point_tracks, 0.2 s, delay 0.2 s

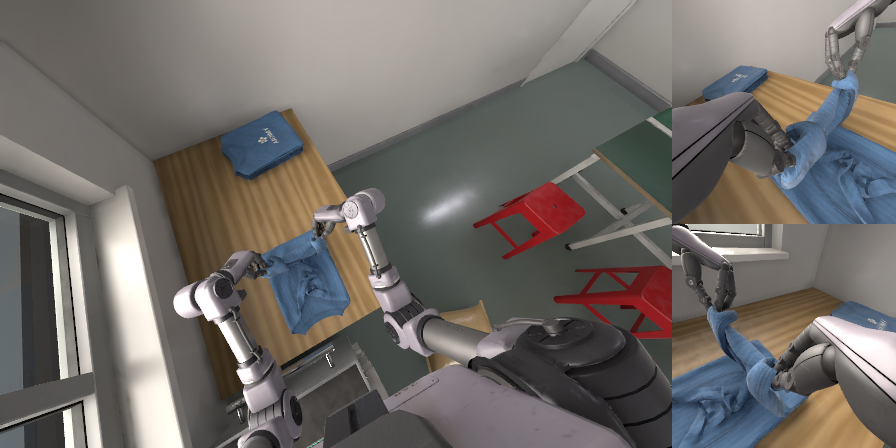R -52 39 755, -23 70 68, -87 -45 17, 0, tips 15 39 125, 21 54 126, 5 53 127, -11 47 121, -28 49 109. L -230 141 715, 36 35 86, -3 93 -36, 1, tips 14 -36 125, 21 -51 126, 5 -52 126, -11 -47 122, -28 -49 109. Base. Camera 936, 0 -36 -93
0: (326.8, 207.9, 0.673)
1: (322.1, 235.9, 0.753)
2: (316.9, 233.1, 0.756)
3: (0.015, 0.039, 0.125)
4: (0.021, 0.054, 0.126)
5: (0.005, 0.053, 0.127)
6: (-0.011, 0.047, 0.121)
7: (-0.028, 0.049, 0.109)
10: (234.9, 259.2, 0.611)
11: (262.5, 270.5, 0.711)
12: (263.5, 263.9, 0.719)
13: (0.014, -0.036, 0.125)
14: (0.021, -0.051, 0.126)
15: (0.005, -0.052, 0.126)
16: (-0.011, -0.047, 0.122)
17: (-0.028, -0.049, 0.109)
base: (0.000, 0.000, 0.000)

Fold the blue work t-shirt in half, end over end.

0: (329.0, 213.4, 0.680)
1: (324.2, 240.8, 0.758)
2: (319.0, 238.1, 0.762)
3: (0.020, 0.080, 0.103)
4: (0.019, 0.033, 0.116)
5: (0.005, 0.037, 0.119)
6: (-0.010, 0.047, 0.121)
7: (-0.029, 0.049, 0.109)
10: (238.0, 264.2, 0.618)
11: (264.8, 274.7, 0.718)
12: (265.7, 268.4, 0.725)
13: (0.020, -0.075, 0.104)
14: (0.019, -0.027, 0.114)
15: (0.005, -0.040, 0.119)
